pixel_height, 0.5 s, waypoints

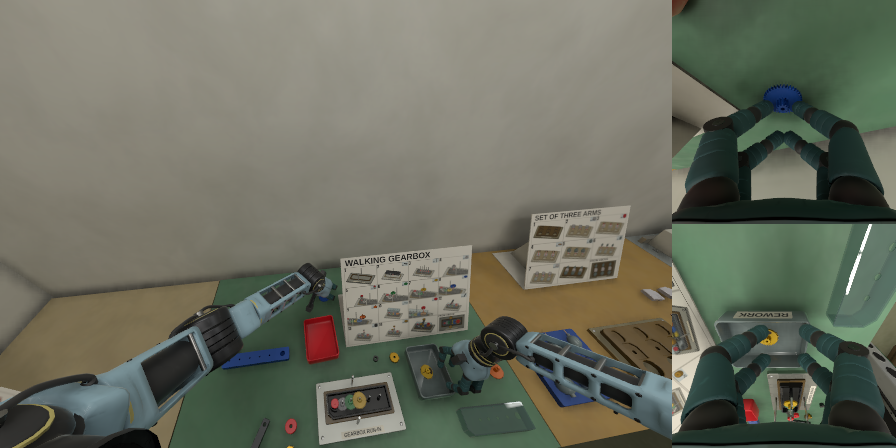R 312 704 193, -18 98 -3, 13 0 -99, 31, tips 18 -24 131, 19 23 132, -19 24 131, -19 -24 131. L -42 755 483, 16 91 39, -92 0 38, 19, tips 18 16 132, 19 -19 131, -19 -6 128, -19 7 128. Base. Camera 780, 0 66 76, 100 0 0

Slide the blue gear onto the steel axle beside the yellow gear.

R499363055501499499501i500500500m500500500r500500500 L324288034500500500485t500490496i500515494m500504498r500496498 B500500500
